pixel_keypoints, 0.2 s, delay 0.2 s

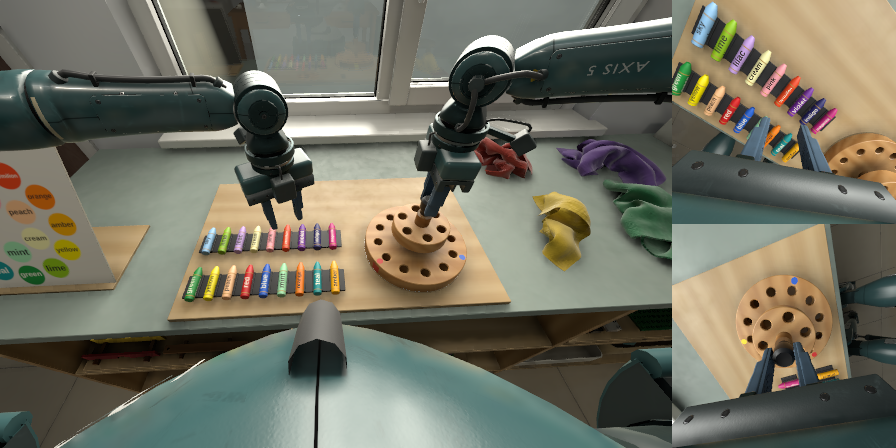R 167 -38 449, -1 66 75, -4 75 -66, 27. L -95 -13 472, 1 66 75, 88 -36 31, 39. Base. Head -3 49. Camera 467, 0 -66 -75

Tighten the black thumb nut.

R615378500591457494592479507 L437408500 B500500500
